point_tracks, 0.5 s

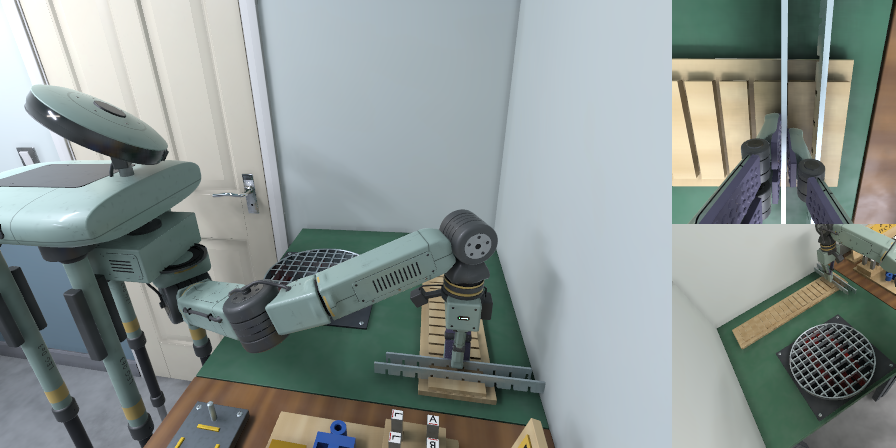R 221 242 692, 7 91 41, -22 42 -88, 4. Base. Camera 1444, -7 -91 -41
0: (460.7, 301.6, 0.643)
1: (455.7, 351.2, 0.702)
2: (456.5, 360.6, 0.682)
base: (0.000, 0.000, 0.000)

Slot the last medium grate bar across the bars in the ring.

0: (456.5, 284.2, 0.635)
1: (451.9, 336.4, 0.693)
2: (452.4, 344.0, 0.676)
